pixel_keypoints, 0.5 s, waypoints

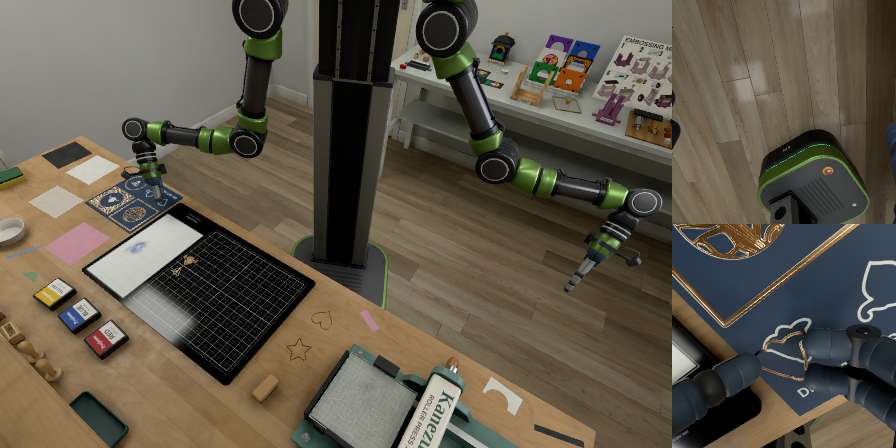R -603 -86 1271, -8 71 70, -41 -67 63, 23, tips 0 -22 129, 12 19 130, -12 19 131. L 688 138 1042, -3 71 70, -75 45 -49, 126, tips 0 75 145, 12 -74 147, -12 -74 147. Base. Camera 898, 4 -70 -71

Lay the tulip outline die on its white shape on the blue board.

R316426515327470519326462512t500507497i500495498m500495498 L765529500 B500500500
